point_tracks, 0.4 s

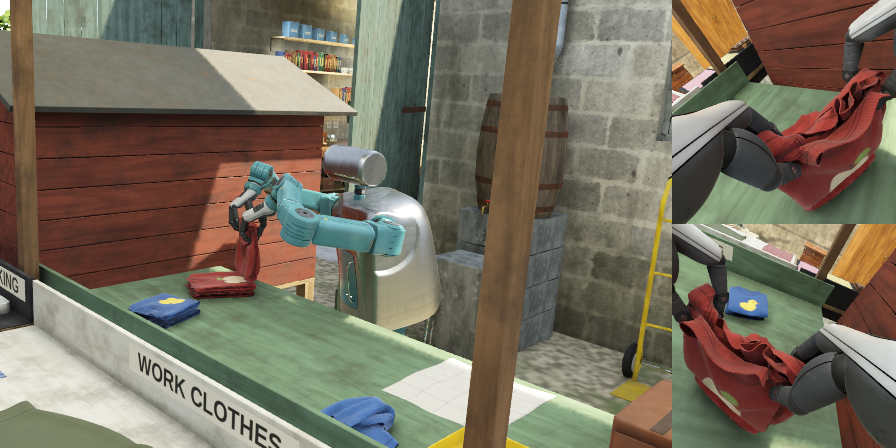R -319 15 2368, 14 99 -5, -85 10 -52, 2, tips 15 40 123, 20 58 125, 4 56 124. L -271 44 2245, -9 86 51, 98 -2 20, 6, tips 16 -37 124, 21 -58 126, 4 -58 124. Base. Camera 718, 6 -98 -20
0: (238.4, 193.2, 2.374)
1: (246.0, 227.0, 2.374)
2: (240.2, 227.6, 2.363)
3: (0.015, 0.040, 0.123)
4: (0.020, 0.058, 0.125)
5: (0.004, 0.056, 0.124)
10: (253.5, 204.6, 2.183)
11: (256.6, 236.2, 2.247)
12: (248.7, 236.4, 2.242)
13: (0.016, -0.037, 0.124)
14: (0.021, -0.058, 0.126)
15: (0.004, -0.058, 0.124)
base: (0.000, 0.000, 0.000)

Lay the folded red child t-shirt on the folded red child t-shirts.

0: (234.2, 196.3, 2.371)
1: (243.6, 229.7, 2.373)
2: (238.3, 230.6, 2.363)
3: (0.018, 0.061, 0.113)
4: (0.020, 0.040, 0.118)
5: (0.004, 0.049, 0.121)
10: (249.1, 208.1, 2.180)
11: (253.6, 239.2, 2.246)
12: (247.5, 239.7, 2.242)
13: (0.016, -0.049, 0.120)
14: (0.020, -0.049, 0.122)
15: (0.004, -0.055, 0.123)
